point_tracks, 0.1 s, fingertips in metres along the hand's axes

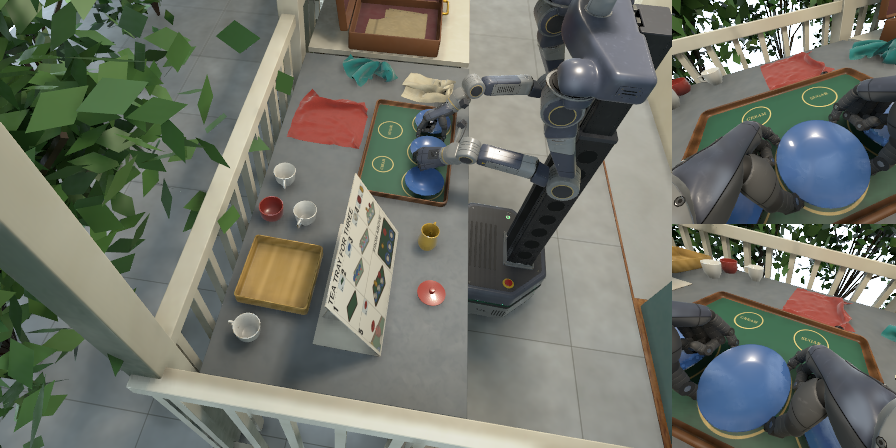R 351 -318 1742, -9 86 50, -98 -17 13, 49, tips 14 3 124, 15 89 125, 6 44 73, -10 40 65, -22 39 58. L 327 -227 1680, 10 17 98, 98 17 -13, 49, tips 14 -2 124, 14 -88 125, 6 -44 73, -10 -40 64, -21 -39 58. Base. Camera 1270, 0 -57 -82
0: (435.1, 106.3, 1.681)
1: (438.1, 139.3, 1.737)
2: (419.7, 136.6, 1.746)
3 thumb: (0.014, 0.003, 0.124)
4 index: (0.015, 0.089, 0.125)
5 middle: (0.006, 0.044, 0.073)
6 ring: (-0.010, 0.040, 0.065)
7 little: (-0.022, 0.039, 0.058)
10: (429.1, 149.0, 1.563)
11: (435.4, 161.4, 1.676)
12: (416.2, 158.5, 1.685)
13 thumb: (0.014, -0.002, 0.124)
14 index: (0.014, -0.088, 0.125)
15 middle: (0.006, -0.044, 0.073)
16 ring: (-0.010, -0.040, 0.064)
17 little: (-0.021, -0.039, 0.058)
base: (0.000, 0.000, 0.000)

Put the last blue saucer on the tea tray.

0: (435.0, 106.8, 1.682)
1: (437.8, 139.8, 1.739)
2: (419.8, 137.1, 1.747)
3 thumb: (0.015, 0.004, 0.124)
4 index: (0.015, 0.088, 0.125)
7 little: (-0.021, 0.039, 0.058)
10: (429.0, 149.4, 1.565)
11: (435.0, 161.7, 1.679)
12: (416.3, 158.9, 1.687)
13 thumb: (0.015, -0.003, 0.124)
14 index: (0.015, -0.087, 0.125)
17 little: (-0.021, -0.039, 0.059)
